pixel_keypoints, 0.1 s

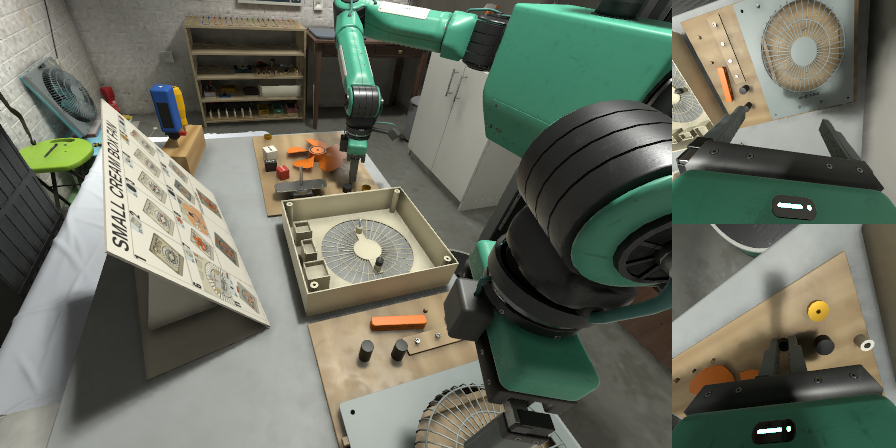R 48 -141 881, -8 74 66, -6 66 -75, 14. L 124 140 290, -7 75 66, -13 65 -75, 110. Base. Camera 1302, 8 -74 -66

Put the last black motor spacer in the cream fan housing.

R523352470517411467517416478 L691606499 B500500500
